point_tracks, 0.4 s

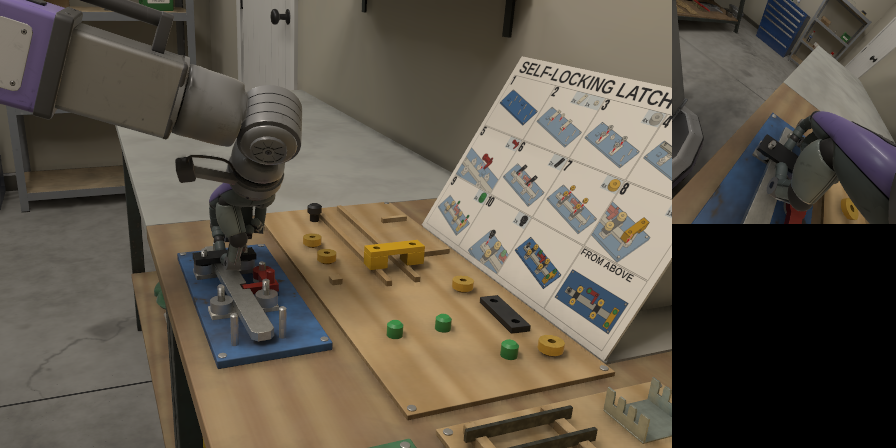R -142 51 875, -9 95 30, -36 -31 88, 4, tips 18 30 104, 19 65 105, 7 33 70, -8 29 65, -16 31 56. Base. Camera 376, 3 -94 -35
0: (228.9, 171.9, 0.838)
1: (226.6, 265.7, 0.864)
2: (222.7, 259.0, 0.885)
3: (0.018, 0.030, 0.104)
4: (0.019, 0.065, 0.105)
5: (0.007, 0.033, 0.070)
6: (-0.008, 0.029, 0.065)
7: (-0.016, 0.031, 0.056)
base: (0.000, 0.000, 0.000)

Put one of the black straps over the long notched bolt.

0: (228.8, 170.5, 0.838)
1: (226.4, 264.4, 0.864)
2: (222.6, 257.9, 0.884)
3: (0.017, 0.030, 0.104)
4: (0.018, 0.065, 0.105)
7: (-0.017, 0.031, 0.056)
